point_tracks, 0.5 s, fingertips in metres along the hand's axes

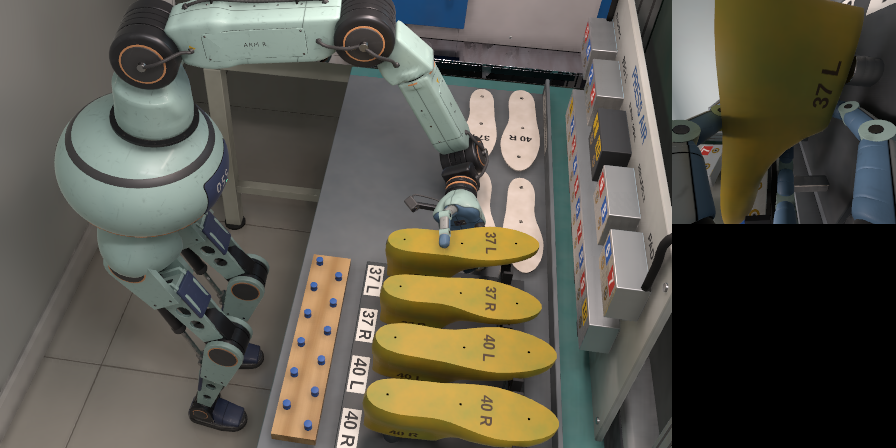R 209 68 1348, -15 78 -61, 41 61 68, 79, tips 0 -64 146, 52 29 147, -15 12 144. Base. Camera 1137, 0 -68 -74
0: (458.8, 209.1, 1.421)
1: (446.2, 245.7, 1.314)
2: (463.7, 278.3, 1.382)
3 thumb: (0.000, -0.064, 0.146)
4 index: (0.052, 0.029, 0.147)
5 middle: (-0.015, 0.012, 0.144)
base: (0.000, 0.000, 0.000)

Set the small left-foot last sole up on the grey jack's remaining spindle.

0: (458.4, 210.5, 1.423)
1: (446.7, 249.9, 1.322)
2: (462.5, 277.2, 1.379)
3 thumb: (0.000, -0.031, 0.143)
4 index: (0.033, 0.011, 0.145)
5 middle: (-0.007, -0.012, 0.133)
